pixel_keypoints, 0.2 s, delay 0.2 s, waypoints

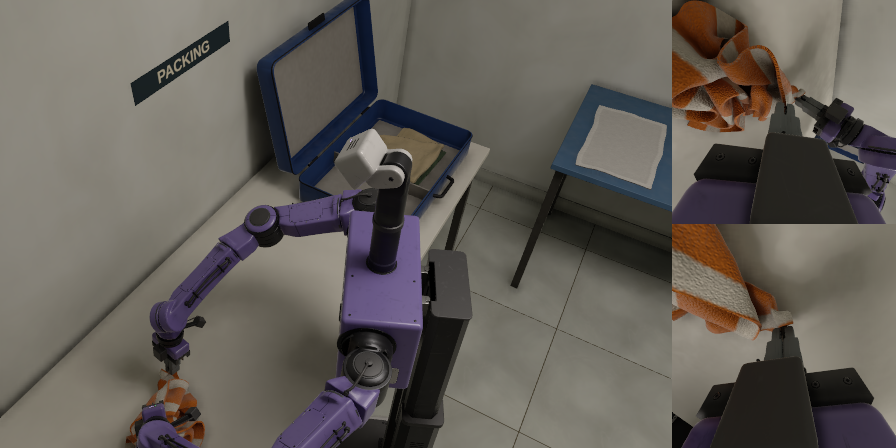R -445 390 1673, -13 76 64, -77 -48 42, 6. L -441 461 1508, -27 -3 96, -17 -98 -8, 2. Base. Camera 1535, 5 -71 -70

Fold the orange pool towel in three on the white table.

R338637479340685480336679477 L319788475317759477320767477 B500500500
